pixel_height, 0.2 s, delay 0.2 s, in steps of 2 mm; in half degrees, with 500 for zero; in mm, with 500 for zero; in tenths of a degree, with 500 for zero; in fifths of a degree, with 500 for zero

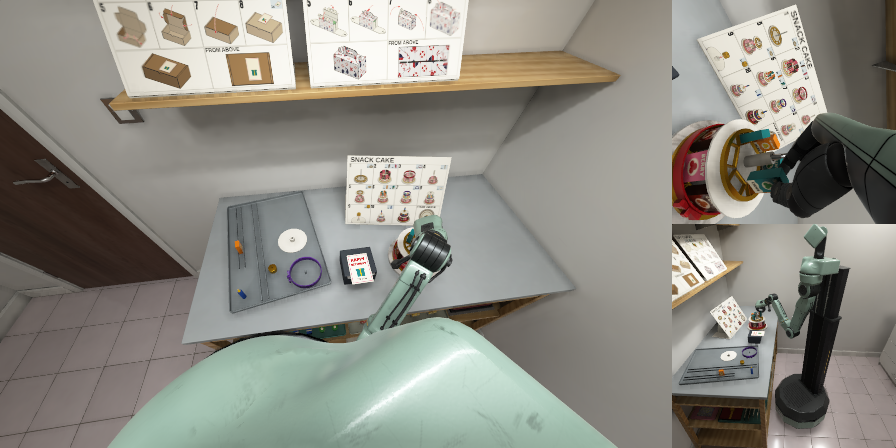R 314 620 406, 54 84 11, -1 -12 99, 2, tips 19 42 148, 21 72 150, 8 54 75, -13 52 68. Base. Head -43 52. Camera 1611, 0 79 62, 100 0 0

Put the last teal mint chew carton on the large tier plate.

R427248478500500500498t502508498i501492497m500499501r500500500 B500500500
